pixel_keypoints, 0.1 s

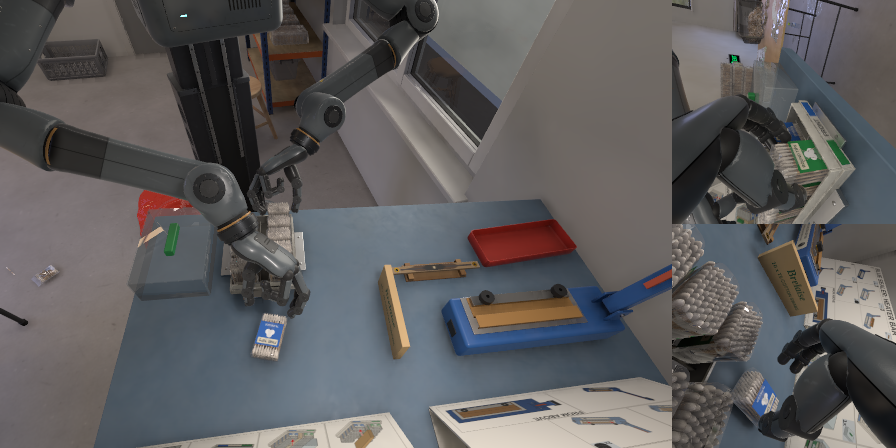R -113 137 573, -15 93 33, 99 16 -2, 60, tips 17 8 124, 27 85 125, 6 85 125, -13 40 66. L -125 -38 715, 3 98 20, 99 -6 15, 52, tips 16 -13 124, 27 -81 125, 6 -82 125, -13 -41 60. Camera 617, 8 -62 -78

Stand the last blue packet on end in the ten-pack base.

R441521500414609500457620500t500500500i500500500m500500500r500500500 L439383493t501501500i500501500m500501500r500501506
